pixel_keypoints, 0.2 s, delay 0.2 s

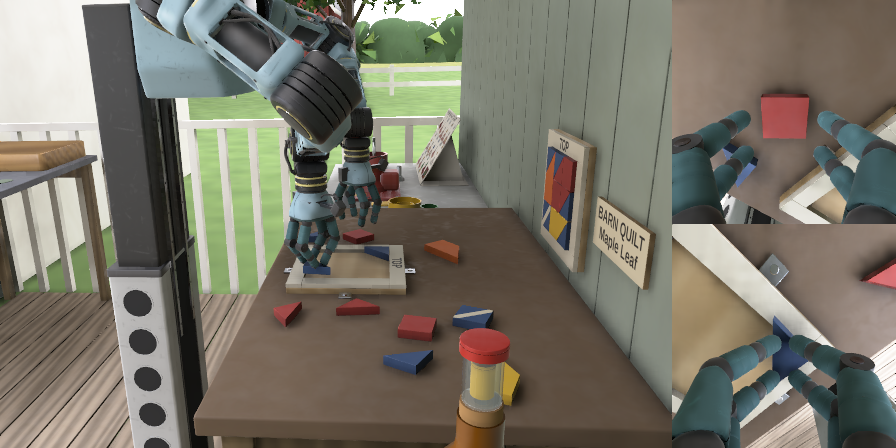R -42 64 1121, 3 96 29, -77 20 -61, 6, tips 19 -10 130, 19 12 130, -19 12 130, -19 -12 130. L 51 -19 1385, 3 96 29, 59 22 -78, 58, tips 19 37 131, 19 -37 131, -19 -37 131, -19 37 131. Base. Camera 446, -3 -96 -29

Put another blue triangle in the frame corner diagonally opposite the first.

R476460512481547511474551514t500509497i500487494m500487494r500511495 L520413500532493498510482502t500500500i500500500m500500500r500500500 B500500500
